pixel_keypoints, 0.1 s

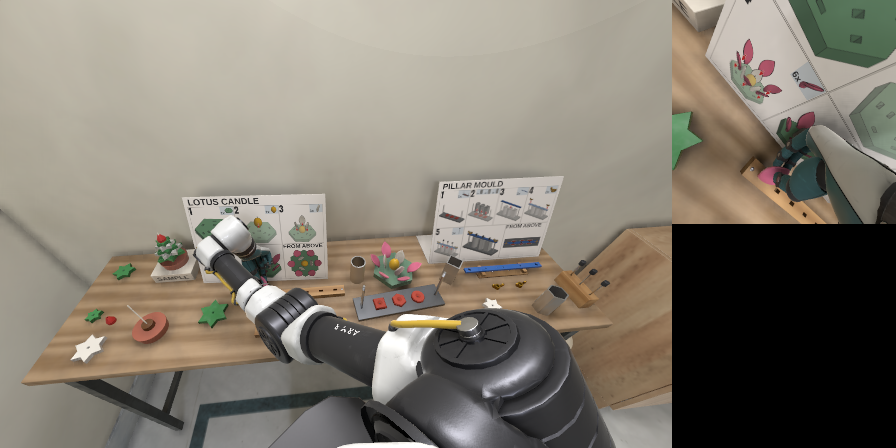R -236 178 794, 28 92 29, -12 -26 96, 1, tips 15 38 124, 24 54 125, 6 54 126, -9 40 58, -21 40 53. Base. Head -42 42. Camera 728, 0 -74 -67

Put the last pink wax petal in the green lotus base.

R409523485423576491424573480t502516494i498494498m499492496r499501499l500501498 B500500500 E501500
